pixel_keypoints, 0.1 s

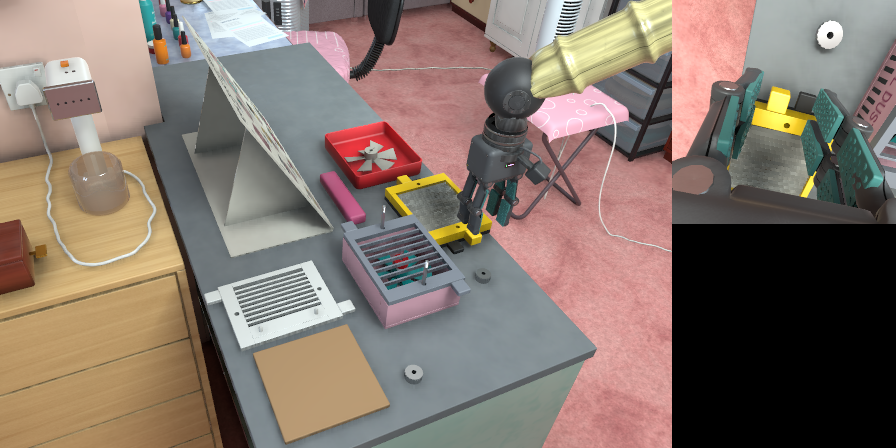R 249 -17 979, -3 76 65, -92 24 -32, 46. Base. Camera 705, 2 -76 -65

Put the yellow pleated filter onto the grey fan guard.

R659407513659487511631500513 B500500500
